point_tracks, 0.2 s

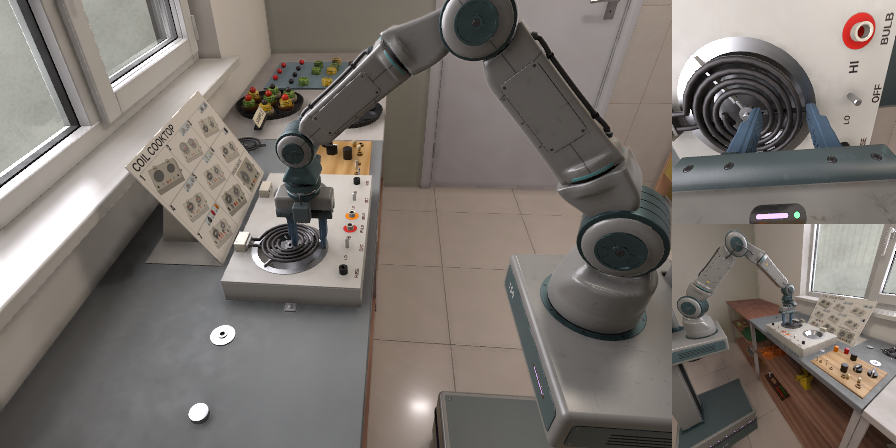R -56 33 936, 5 79 61, 99 3 -12, 49. Base. Camera 668, -4 -80 -60
0: (303.0, 191.0, 0.863)
1: (292.1, 238.1, 0.940)
2: (324.5, 239.4, 0.931)
base: (0.000, 0.000, 0.000)

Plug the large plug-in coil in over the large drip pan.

0: (298.9, 190.3, 0.864)
1: (290.2, 237.6, 0.940)
2: (318.0, 238.8, 0.933)
